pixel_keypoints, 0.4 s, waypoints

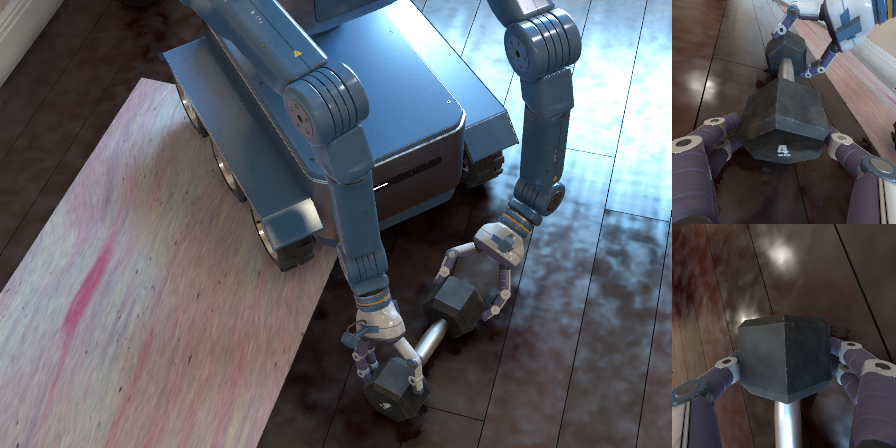R 101 269 1707, 25 91 32, -70 -6 71, 84, tips 0 -50 146, 12 51 147, -12 51 147. L 231 130 1810, -59 80 2, -80 -59 8, 85, tips 0 50 146, 12 -53 147, -12 -50 147. Camera 1575, -6 -61 -79

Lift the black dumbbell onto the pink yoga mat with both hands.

R534620481571721484533707479t500531495i500472497m500472497 L660505483600564482640608483t500465494i500529498m500526498
